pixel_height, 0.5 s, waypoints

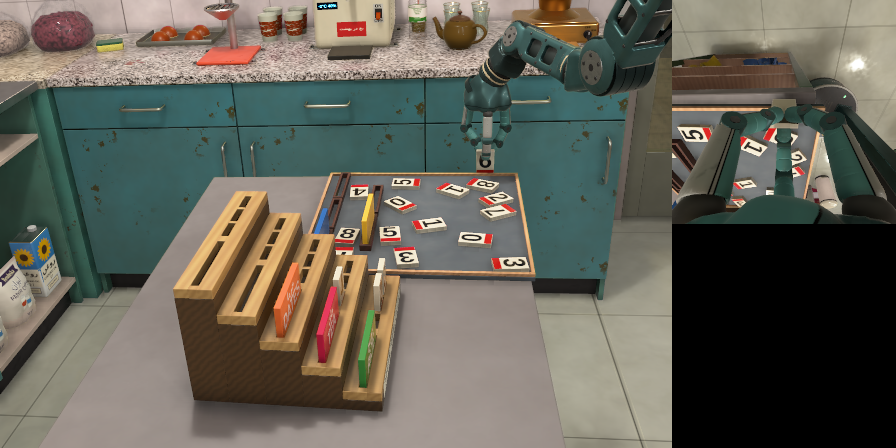R 272 584 1423, 0 100 0, 78 1 -62, 7, tips 0 -10 151, 9 5 150, -14 8 152. Base. Camera 644, -3 46 89, 100 6 0

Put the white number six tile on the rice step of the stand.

R474144098492478499493t500505497i493496496m512493494 B500500500
